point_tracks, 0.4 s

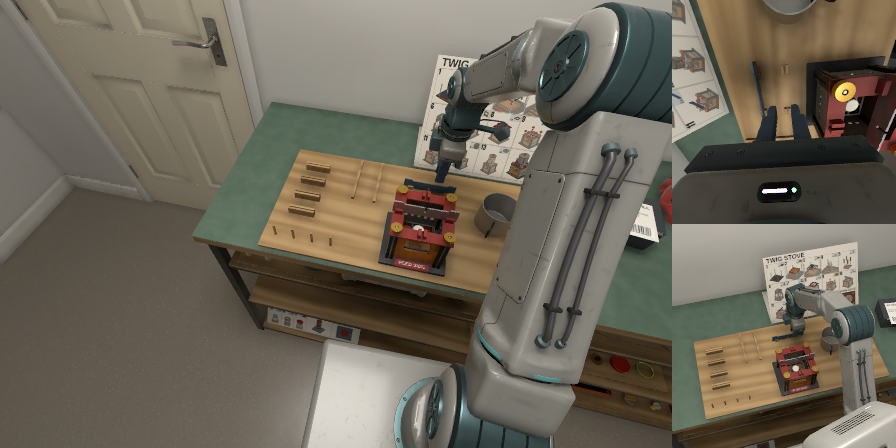R 251 -121 792, 0 59 81, -23 79 -57, 20. Camera 710, 0 -58 -81
0: (454.3, 132.1, 0.695)
1: (440.0, 166.9, 0.803)
2: (439.1, 178.4, 0.780)

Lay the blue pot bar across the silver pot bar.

0: (452.6, 138.4, 0.766)
1: (439.7, 169.2, 0.875)
2: (438.7, 179.9, 0.853)
